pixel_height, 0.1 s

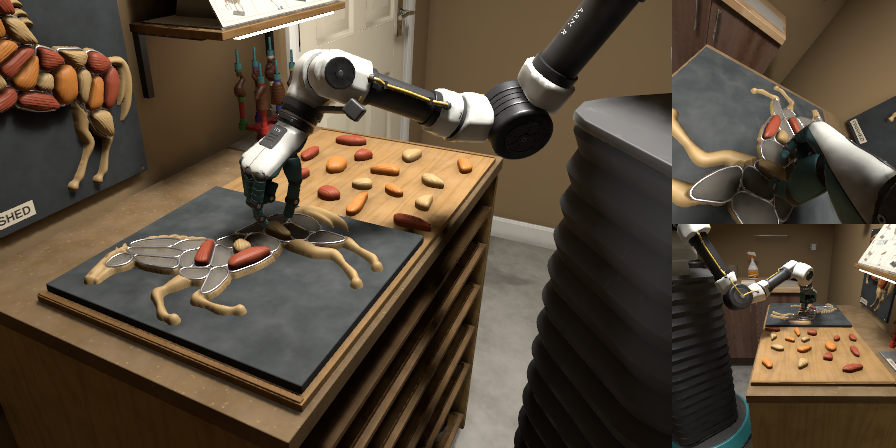R -99 400 774, -1 100 1, -75 0 -66, 18, tips 16 24 124, 15 70 126, 6 44 74, -10 40 66, -21 39 59. Base. Camera 471, -1 47 88, 100 1 0

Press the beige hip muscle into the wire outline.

R275214072499500500499t500499500i500500500m500500500r500500500l500500499 B500500500
